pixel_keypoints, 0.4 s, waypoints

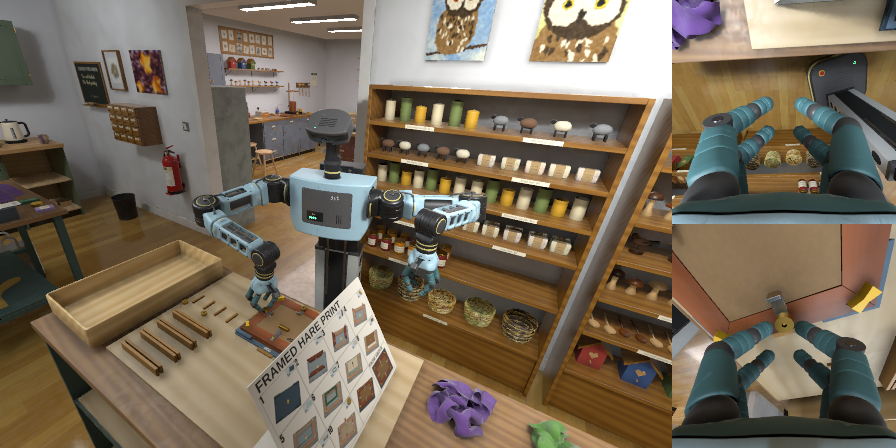R -254 274 1090, -17 82 55, -77 24 -59, 22, tips 18 -19 131, 19 19 131, -19 19 131, -19 -19 131. L 254 195 966, -4 90 42, -82 -27 51, 21, tips 18 19 131, 19 -19 131, -19 -19 131, -19 19 131. Base. Camera 787, 4 -91 -42

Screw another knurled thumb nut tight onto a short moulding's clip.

R429580502429615498422621498i500500500m500499500r500500500 L587543500576590498585596502t500500500i500500500m500500500r500500500 B500500500
